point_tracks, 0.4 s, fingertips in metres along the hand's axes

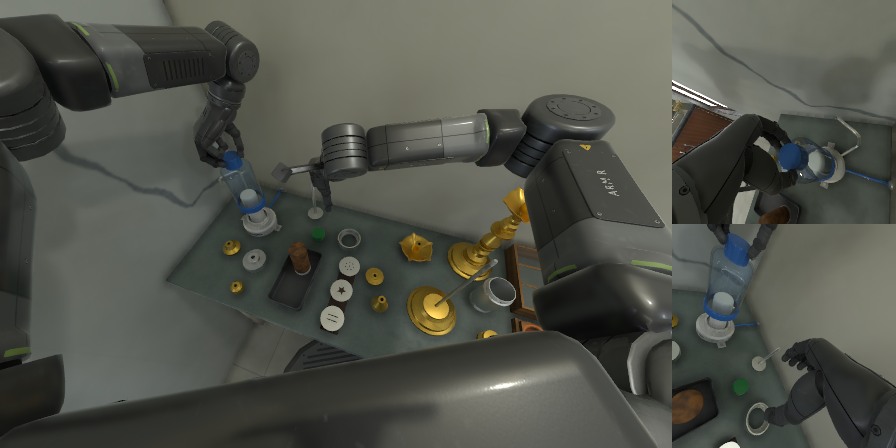R -35 -76 564, 0 57 82, -33 -77 54, 76, tips 15 1 124, 21 92 126, 4 92 126, -13 93 121, -28 93 108. L -262 -165 551, 11 52 85, 89 -43 15, 34, tips 14 -21 124, 24 -72 126, 5 -69 125, -10 -43 56, -22 -42 50. Base. Head -8 55. Camera 649, 0 -57 -82
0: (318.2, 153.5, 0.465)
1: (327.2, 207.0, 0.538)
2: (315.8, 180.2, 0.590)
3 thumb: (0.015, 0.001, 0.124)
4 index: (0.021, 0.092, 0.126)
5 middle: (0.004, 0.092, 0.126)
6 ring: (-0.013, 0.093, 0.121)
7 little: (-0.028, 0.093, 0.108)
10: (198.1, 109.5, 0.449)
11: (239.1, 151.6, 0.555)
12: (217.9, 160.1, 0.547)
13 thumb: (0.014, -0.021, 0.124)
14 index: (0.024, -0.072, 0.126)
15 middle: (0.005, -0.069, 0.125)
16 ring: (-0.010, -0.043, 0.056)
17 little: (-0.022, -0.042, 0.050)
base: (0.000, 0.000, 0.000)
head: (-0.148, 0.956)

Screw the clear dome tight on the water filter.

0: (317.9, 153.6, 0.465)
1: (326.9, 207.1, 0.538)
2: (315.6, 180.2, 0.590)
4 index: (0.021, 0.093, 0.126)
5 middle: (0.004, 0.093, 0.126)
6 ring: (-0.013, 0.092, 0.122)
7 little: (-0.028, 0.095, 0.108)
10: (211.0, 135.9, 0.498)
11: (244.0, 171.0, 0.602)
12: (229.8, 176.9, 0.597)
13 thumb: (0.016, -0.036, 0.121)
14 index: (0.022, -0.059, 0.123)
15 middle: (0.006, -0.067, 0.124)
16 ring: (-0.010, -0.043, 0.055)
head: (-0.146, 0.955)
